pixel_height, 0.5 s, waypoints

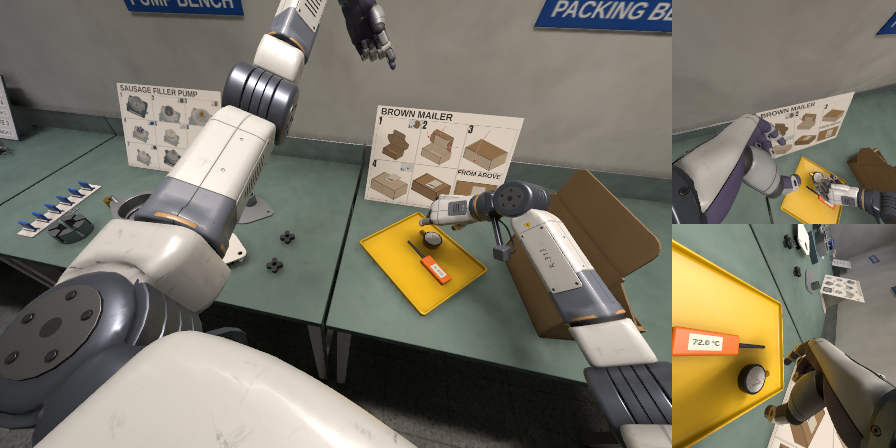R 280 498 451, 17 87 47, -97 7 22, 46, tips 15 5 124, 15 89 125, 7 44 74, -10 40 66, -22 39 59. L 122 156 637, 50 71 -48, -24 -42 -87, 32, tips 15 -14 125, 15 -80 125, 6 -43 74, -10 -40 66, -21 -39 60. Base. Head 34 47. Camera 580, 0 74 68, 100 0 0

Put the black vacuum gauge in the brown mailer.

R432238022500500501501t500500500i500500500m500500500l500500500 L390059425500500500499t500500500i500500500m501500500r500500500l500500500 B500500500
